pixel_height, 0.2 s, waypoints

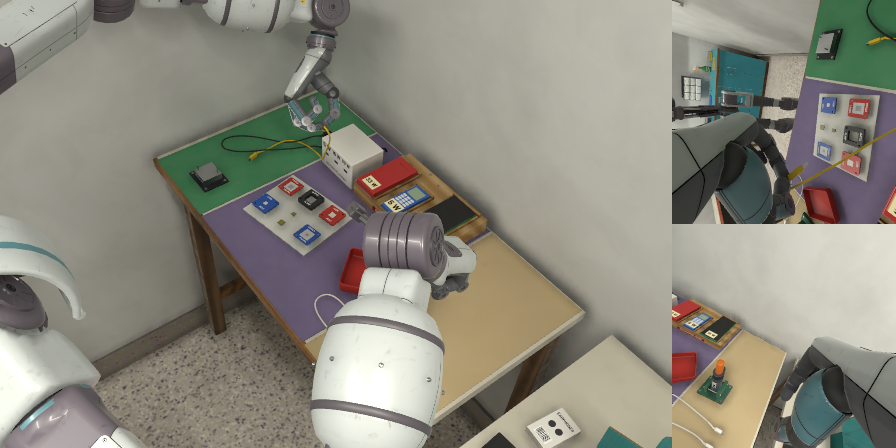R 149 873 650, -11 99 3, 83 7 55, 13, tips 21 34 153, 23 82 154, 9 54 93. L -17 982 1188, 45 73 -51, 89 -30 36, 0, tips 25 -48 134, 29 -65 136, 8 -55 80. Base. Camera 1234, 1 74 68, 100 -1 0

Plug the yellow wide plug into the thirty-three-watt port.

R424285361505506518499t500500500i500500500m500500500 L329130258495514488500t500493496i500506496m500500503 B500500500
